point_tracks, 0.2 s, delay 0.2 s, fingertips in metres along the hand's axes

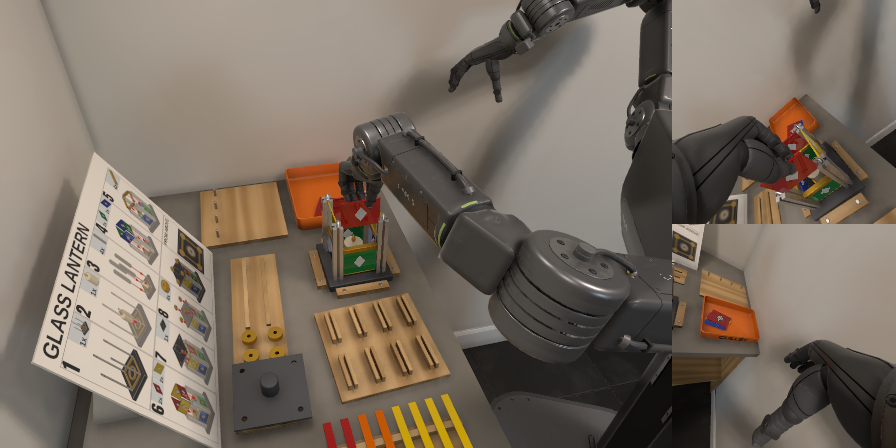R 286 -271 1022, 1 77 63, -85 -33 42, 81, tips 13 -10 103, 18 89 104, 3 90 105, -11 90 102, -24 88 86. L 55 -41 839, 1 74 67, 25 65 -72, 0, tips 12 -34 105, 18 -45 106, 4 -46 105, -11 -46 102, -23 -41 92. Base. Camera 695, -1 -77 -64
0: (484.9, 31.9, 0.946)
1: (498.2, 96.8, 1.001)
2: (451.1, 85.9, 1.043)
3 thumb: (0.013, -0.010, 0.103)
4 index: (0.018, 0.089, 0.104)
5 middle: (0.003, 0.090, 0.105)
6 ring: (-0.011, 0.090, 0.102)
7 little: (-0.024, 0.088, 0.086)
10: (370.1, 138.2, 0.759)
11: (369.2, 202.6, 0.832)
12: (365.7, 195.3, 0.847)
13 thumb: (0.012, -0.034, 0.105)
14 index: (0.018, -0.045, 0.106)
15 middle: (0.004, -0.046, 0.105)
16 ring: (-0.011, -0.046, 0.102)
17 little: (-0.023, -0.041, 0.092)
base: (0.000, 0.000, 0.000)

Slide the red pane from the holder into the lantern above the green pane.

10: (369.0, 158.1, 0.788)
11: (368.1, 220.5, 0.857)
12: (365.0, 213.4, 0.872)
13 thumb: (0.013, -0.048, 0.099)
14 index: (0.017, -0.035, 0.102)
15 middle: (0.004, -0.042, 0.104)
16 ring: (-0.010, -0.046, 0.102)
base: (0.000, 0.000, 0.001)
